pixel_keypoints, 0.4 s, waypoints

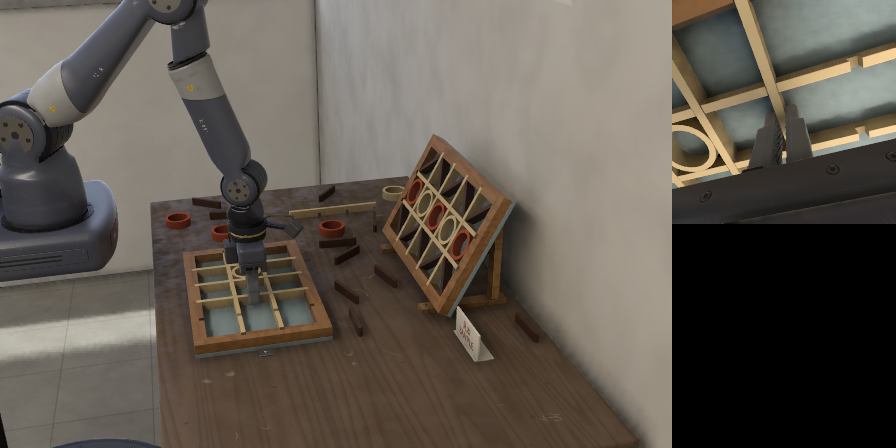R -152 132 1515, 3 91 41, 22 40 -89, 7. Base. Camera 755, -2 -91 -41

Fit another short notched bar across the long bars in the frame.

R413518501415599505418613497 B500500500
